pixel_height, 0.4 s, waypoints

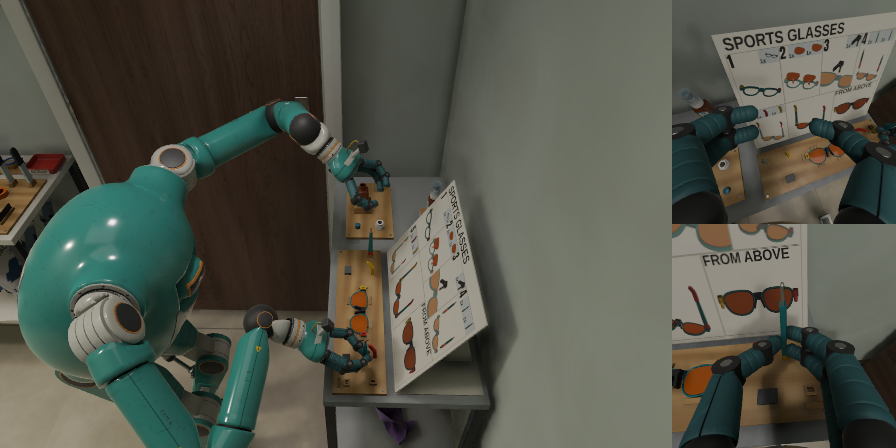R 35 934 567, 89 46 -7, -8 1 -100, 0, tips 0 -9 145, 12 8 146, -12 8 147. L 88 741 870, 73 61 -29, -36 -1 -93, 51, tips 0 34 131, 12 -33 132, -12 -34 132. Camera 1010, -2 69 72, 100 2 0

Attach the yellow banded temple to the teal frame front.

R347321080500500500499t500516493i500488495m500487494 L380196268500500500499t500500500i500500500m500500500
